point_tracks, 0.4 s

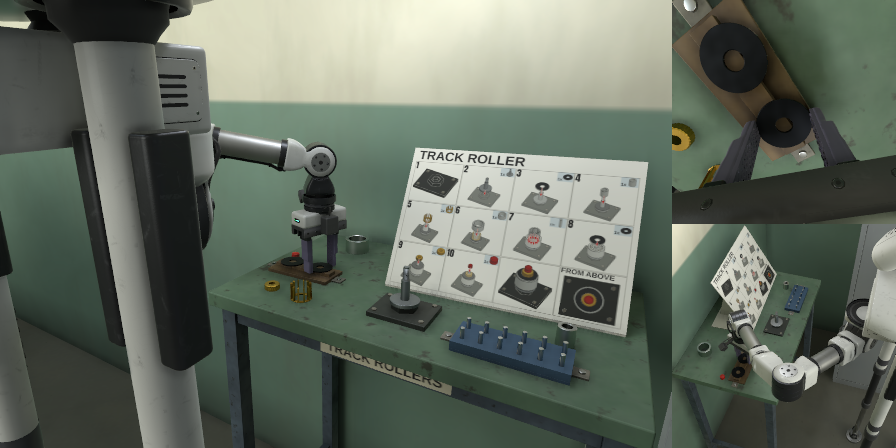R -34 85 972, 0 96 29, 78 -18 60, 51. Base. Camera 387, 0 -96 -29
0: (318.4, 208.5, 0.937)
1: (305.6, 266.4, 0.951)
2: (332.1, 258.6, 0.993)
base: (0.000, 0.000, 0.000)

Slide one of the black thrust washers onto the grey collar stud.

0: (318.3, 202.4, 0.934)
1: (307.4, 260.1, 0.950)
2: (330.3, 253.6, 0.987)
